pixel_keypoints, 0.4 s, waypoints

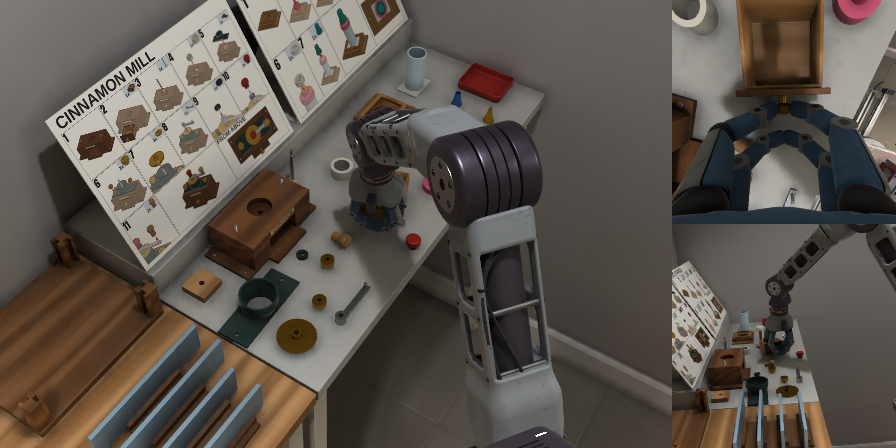R 75 -12 1547, 5 50 87, 97 19 -16, 10, tips 18 -13 145, 18 13 145, -18 4 143, -18 -5 143. Camera 1194, 1 -66 -75

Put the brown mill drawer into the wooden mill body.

R541428493535480493546483494t500530482i500458471m500467475r500533476
